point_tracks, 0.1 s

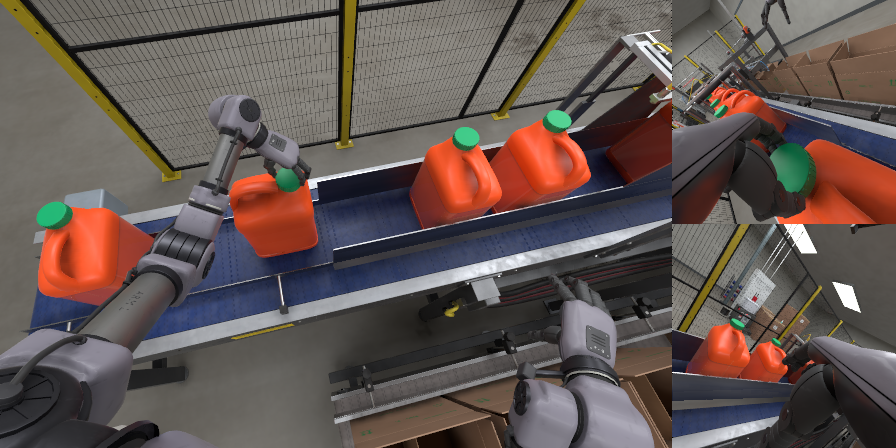R 402 162 558, 19 2 98, 39 -92 -6, 96, tips 15 -12 123, 26 105 124, 5 106 125, -16 106 122, -40 102 103. L -132 -129 803, 1 40 92, -98 -19 9, 62, tips 15 -10 124, 24 -88 125, 5 -87 125, -12 -43 56, -28 -40 50. Base. Head 26 66. Camera 1497, 0 -41 -91
0: (587.3, 329.0, 0.440)
1: (532.6, 334.8, 0.561)
2: (559.1, 280.1, 0.554)
3: (0.015, -0.012, 0.123)
4: (0.026, 0.105, 0.124)
5: (0.005, 0.106, 0.125)
6: (-0.016, 0.106, 0.122)
7: (-0.040, 0.102, 0.103)
10: (278.9, 148.6, 0.693)
11: (272.6, 173.5, 0.807)
12: (301.4, 178.7, 0.800)
13: (0.015, -0.010, 0.124)
14: (0.024, -0.088, 0.125)
15: (0.005, -0.087, 0.125)
16: (-0.012, -0.043, 0.056)
17: (-0.028, -0.040, 0.050)
base: (0.000, 0.000, 0.000)
head: (0.450, 1.151)

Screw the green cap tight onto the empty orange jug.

0: (587.3, 329.6, 0.440)
1: (532.5, 335.3, 0.561)
2: (558.9, 280.6, 0.554)
10: (279.4, 150.0, 0.697)
11: (275.8, 174.3, 0.811)
12: (298.3, 180.8, 0.802)
13: (0.020, -0.053, 0.112)
14: (0.022, -0.064, 0.123)
15: (0.005, -0.064, 0.120)
